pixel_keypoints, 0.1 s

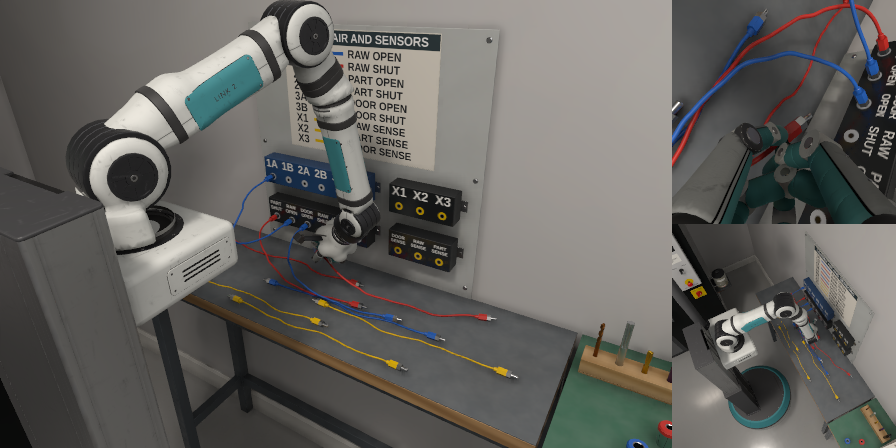R -34 77 1295, -34 36 87, 69 -53 49, 14, tips 0 -8 146, -14 4 120, 15 22 108, -6 8 149, 20 7 92. Base. Camera 1646, -4 -89 -46

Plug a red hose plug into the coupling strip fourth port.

R496511489481537496488532490t500507496i499501498m500500500r506486491l500500502 B500500500
